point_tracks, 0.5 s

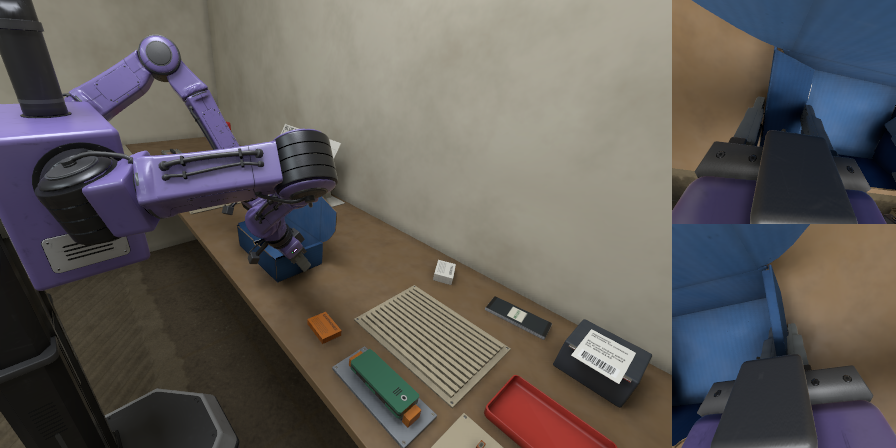R -95 115 931, 37 61 70, 63 39 -67, 13. L -234 7 1058, 20 75 63, 65 38 -66, 53. Base. Camera 563, 5 -89 -46
0: (281.7, 239.0, 0.847)
1: (298.8, 260.2, 0.942)
2: (305.3, 265.6, 0.920)
10: (250.4, 195.9, 0.982)
11: (269.5, 229.6, 1.034)
12: (258.3, 221.0, 1.082)
base: (0.000, 0.000, 0.000)

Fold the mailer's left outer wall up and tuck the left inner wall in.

0: (281.7, 241.4, 0.850)
1: (300.4, 262.3, 0.942)
2: (305.0, 266.2, 0.926)
10: (243.1, 205.9, 0.994)
11: (268.0, 231.6, 1.061)
12: (260.4, 225.5, 1.096)
